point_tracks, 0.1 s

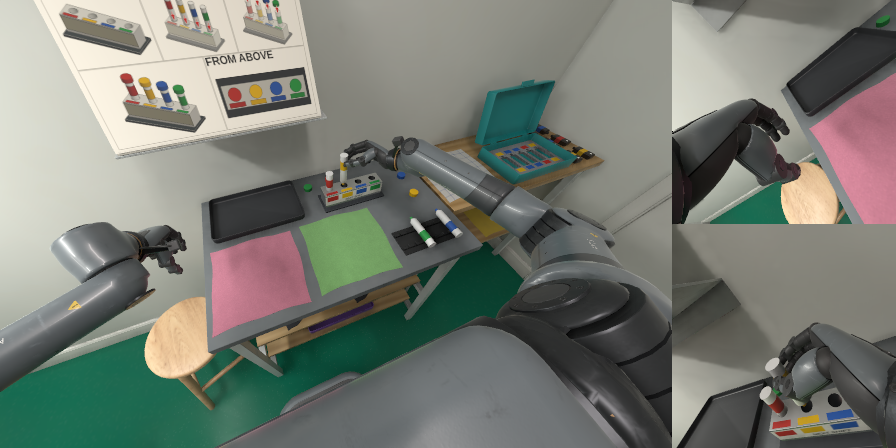R 35 -202 740, -92 31 25, -10 -78 61, 15, tips 17 32 123, 25 65 124, 6 62 124, -13 42 57. L -383 83 564, 0 63 78, 38 72 -58, 48, tips 17 -15 124, 26 -79 125, 6 -79 124, -13 -40 67. Base. Head -22 51. Camera 1411, 0 -63 -78
0: (382.7, 144.3, 0.709)
1: (346.8, 162.8, 0.729)
2: (345.4, 156.0, 0.750)
3: (0.017, 0.032, 0.123)
4: (0.025, 0.065, 0.124)
5: (0.006, 0.062, 0.124)
6: (-0.013, 0.042, 0.057)
10: (145.1, 226.5, 0.471)
11: (176.3, 268.8, 0.544)
12: (176.7, 246.3, 0.584)
13: (0.017, -0.015, 0.124)
14: (0.026, -0.079, 0.125)
15: (0.006, -0.079, 0.124)
16: (-0.013, -0.040, 0.067)
base: (0.000, 0.000, 0.000)
head: (-0.384, 0.892)

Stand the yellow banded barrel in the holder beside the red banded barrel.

0: (381.5, 151.7, 0.729)
1: (346.3, 168.2, 0.754)
2: (345.5, 164.2, 0.766)
3: (0.021, 0.060, 0.111)
4: (0.024, 0.050, 0.119)
5: (0.006, 0.048, 0.117)
10: (145.1, 226.4, 0.471)
11: (176.3, 268.9, 0.544)
12: (176.7, 246.2, 0.584)
13: (0.017, -0.014, 0.123)
15: (0.006, -0.078, 0.124)
